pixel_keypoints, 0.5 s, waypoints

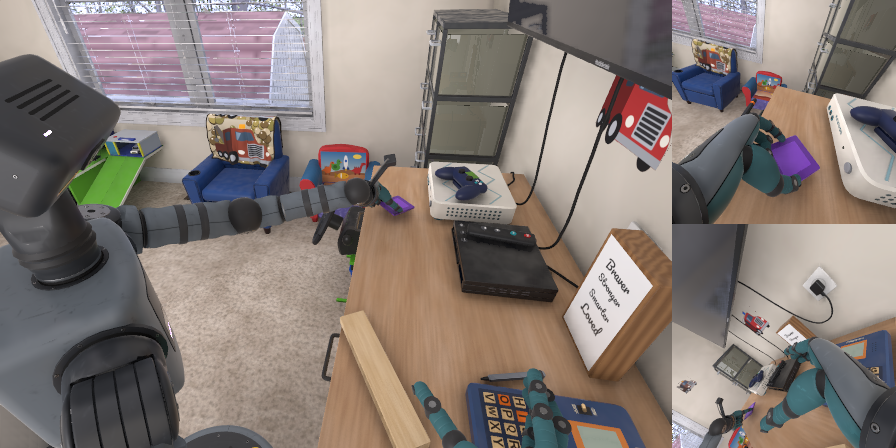R 148 170 346, -4 -58 81, 100 -10 -2, 96, tips 15 -12 123, 21 106 124, 4 106 125, -13 107 122, -28 104 102. L 161 -63 949, 70 41 58, 30 56 -77, 38, tips 15 -11 125, 15 -83 126, 6 -45 63, -10 -42 56, -22 -41 51. Camera 548, -2 -81 -58

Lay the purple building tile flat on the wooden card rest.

R703911501585751501697736501 L520445415555491406552477399t500489499i501511499m500500500r500500501l500500501
